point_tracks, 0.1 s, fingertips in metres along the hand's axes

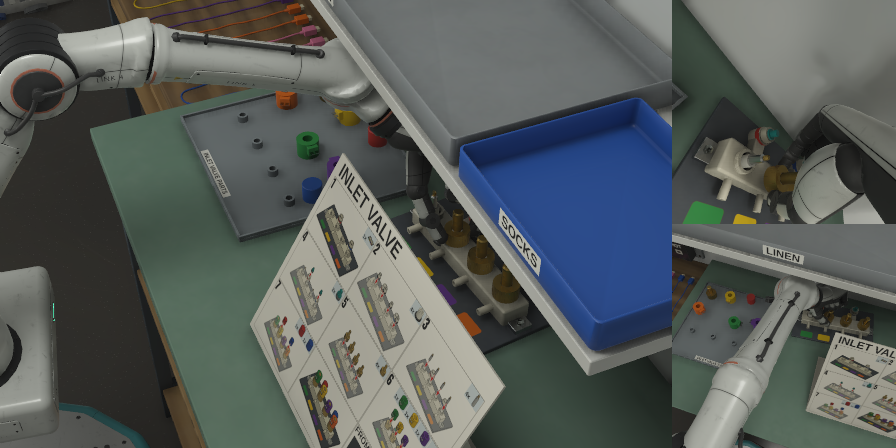R 178 5 1571, 15 94 30, 97 -20 14, 17, tips 19 39 176, 21 91 178, 9 64 89, -14 60 80, -31 60 73. Base. Camera 1130, -3 -74 -68
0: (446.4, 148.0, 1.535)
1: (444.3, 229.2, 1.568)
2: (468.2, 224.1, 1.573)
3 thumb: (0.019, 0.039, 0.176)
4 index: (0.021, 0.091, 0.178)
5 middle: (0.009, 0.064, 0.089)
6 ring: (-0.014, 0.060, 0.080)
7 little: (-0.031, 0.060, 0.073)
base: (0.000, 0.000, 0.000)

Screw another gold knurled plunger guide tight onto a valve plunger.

0: (458.5, 146.7, 1.536)
1: (449.9, 226.6, 1.571)
2: (464.9, 226.7, 1.570)
3 thumb: (0.023, 0.058, 0.172)
4 index: (0.024, 0.073, 0.173)
6 ring: (-0.014, 0.060, 0.079)
7 little: (-0.031, 0.060, 0.072)
